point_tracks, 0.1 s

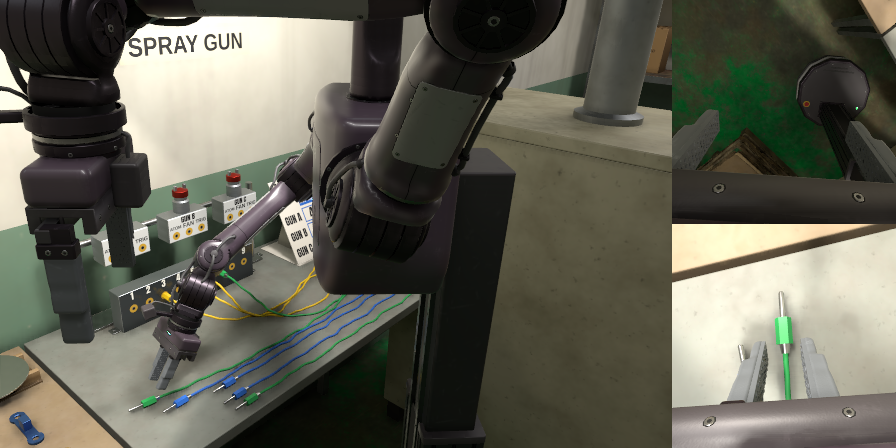R -379 332 1197, -41 91 4, -65 -32 69, 28. L -197 53 472, -3 92 40, -7 -40 91, 110. Base. Camera 846, 3 -92 -40
0: (180.1, 327.4, 1.192)
1: (162.7, 384.0, 1.180)
2: (153.0, 372.4, 1.213)
10: (80.3, 147.3, 0.424)
11: (122.9, 251.0, 0.531)
12: (73.9, 329.7, 0.413)
base: (0.000, 0.000, 0.000)

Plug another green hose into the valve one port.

0: (178.7, 330.2, 1.192)
1: (161.3, 386.8, 1.180)
2: (151.7, 375.1, 1.214)
10: (79.9, 147.4, 0.424)
11: (122.7, 251.2, 0.531)
12: (73.6, 329.8, 0.412)
